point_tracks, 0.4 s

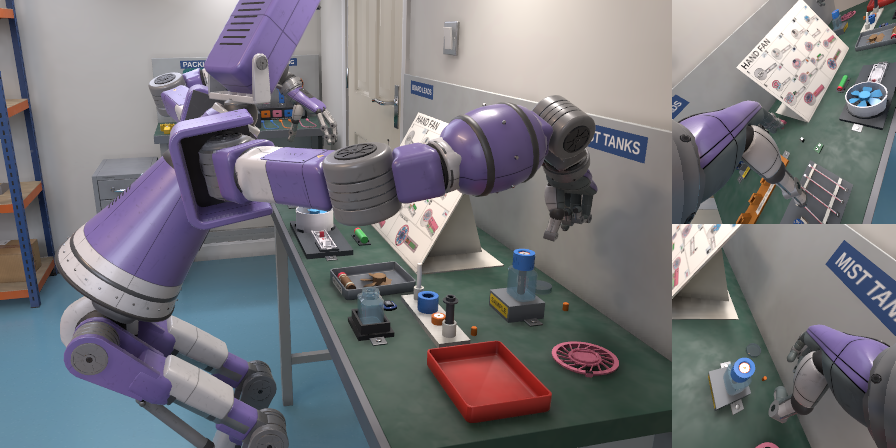R 363 22 1000, 1 95 31, 60 -25 76, 28, tips 17 17 107, 16 76 107, 6 44 74, -10 40 66. L -69 -230 1670, 1 95 30, -93 -10 35, 96, tips 15 12 123, 21 -106 124, 4 -106 125, -13 -107 122. Base. Camera 480, -1 -95 -31
0: (566.4, 163.9, 0.963)
1: (553.7, 240.3, 0.982)
2: (563.2, 232.4, 1.018)
3: (0.017, 0.017, 0.107)
4: (0.016, 0.076, 0.107)
5: (0.006, 0.044, 0.074)
6: (-0.010, 0.040, 0.066)
10: (308.3, 93.2, 1.633)
11: (290.2, 137.1, 1.690)
12: (329.4, 139.2, 1.649)
13: (0.015, 0.012, 0.123)
14: (0.021, -0.106, 0.124)
15: (0.004, -0.106, 0.125)
16: (-0.013, -0.107, 0.122)
base: (0.000, 0.000, 0.000)

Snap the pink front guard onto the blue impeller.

0: (589.8, 203.7, 0.895)
1: (574.6, 284.8, 0.914)
2: (586.0, 275.0, 0.949)
3: (0.017, 0.017, 0.106)
4: (0.016, 0.077, 0.108)
10: (308.3, 93.1, 1.633)
11: (290.2, 137.0, 1.690)
12: (329.4, 139.2, 1.649)
